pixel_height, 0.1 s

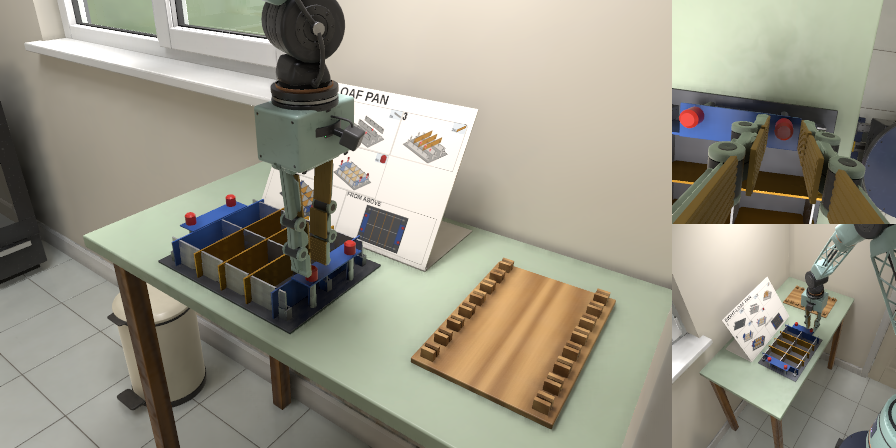R -42 439 720, 0 100 1, -63 1 -78, 32. Base. Camera 542, 0 47 88, 100 1 0

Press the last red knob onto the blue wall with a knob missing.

R311259093 B500500500
